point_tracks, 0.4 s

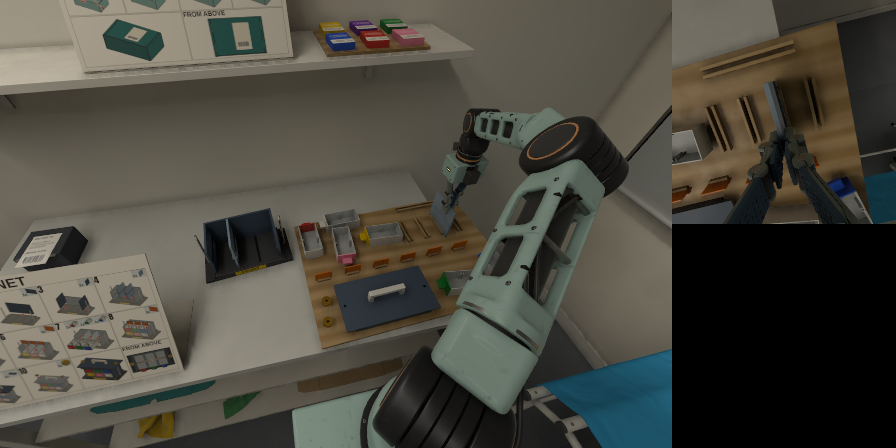R 351 -54 903, 0 68 73, 97 -18 17, 5. Base. Head -12 47. Camera 740, 0 -68 -73
0: (459.5, 175.0, 0.815)
1: (443.8, 206.4, 0.901)
2: (450.9, 205.0, 0.905)
base: (0.000, 0.000, 0.000)
head: (-0.211, 0.824)

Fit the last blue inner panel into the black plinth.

0: (457.6, 168.1, 0.794)
1: (442.4, 200.8, 0.880)
2: (448.3, 199.6, 0.884)
